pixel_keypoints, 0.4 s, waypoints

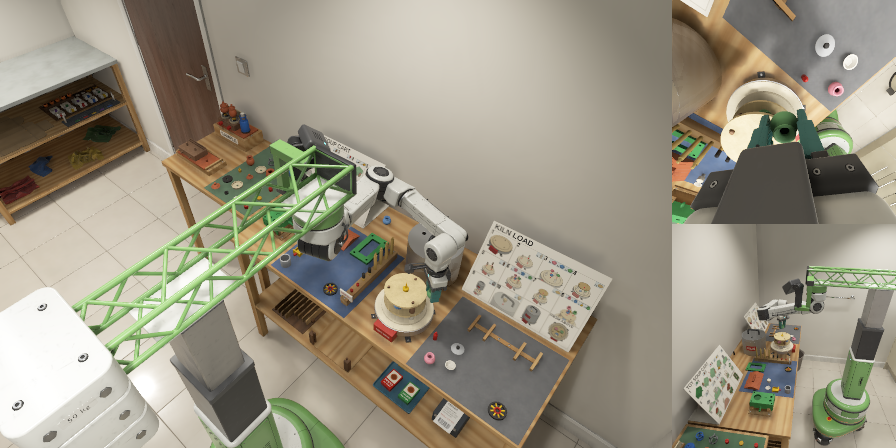R 325 235 1599, 4 71 71, 15 69 -70, 37. Base. Camera 2305, -4 -71 -71

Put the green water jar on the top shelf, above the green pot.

R585552519578579515584594521 B500500500
